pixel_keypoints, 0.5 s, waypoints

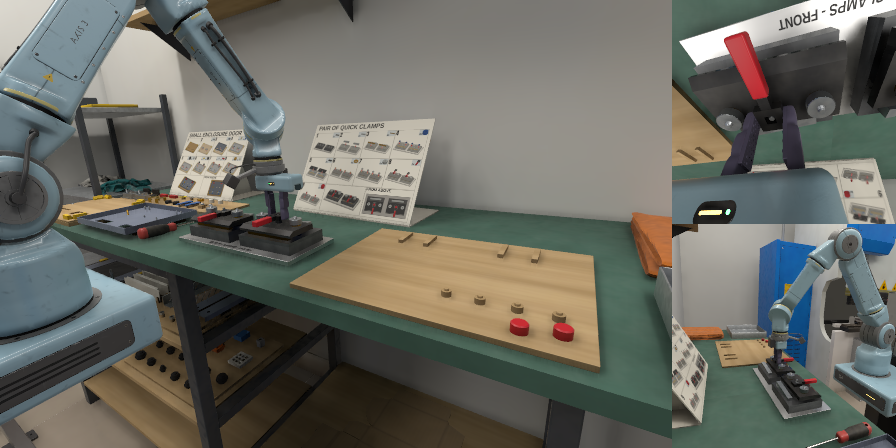R -140 -26 785, 6 96 27, -82 -11 56, 27. Base. Camera 267, -6 -96 -28

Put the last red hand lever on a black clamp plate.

R431408503444489505431486500 B500499500
